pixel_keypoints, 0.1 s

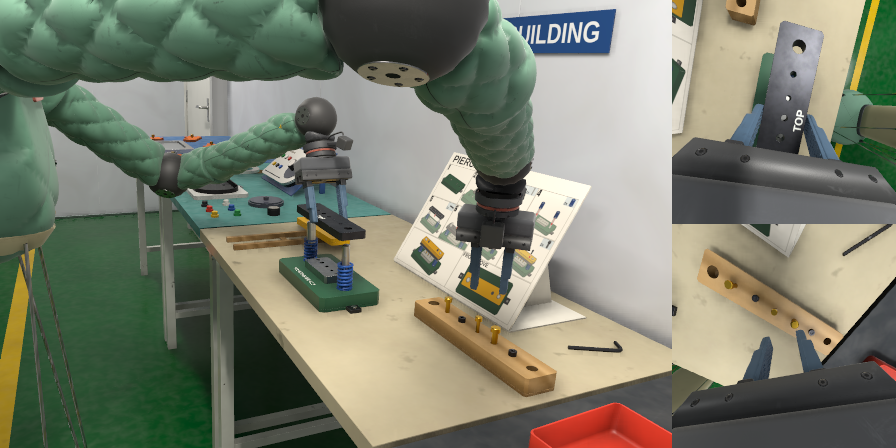R 244 94 935, -1 94 35, 93 14 -34, 34. L -15 -17 1212, 13 99 -10, -91 8 -41, 56. Base. Camera 1315, 4 -96 -26

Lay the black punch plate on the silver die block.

R669498497643600495678609496 L484405502477492503506489499 B500500500
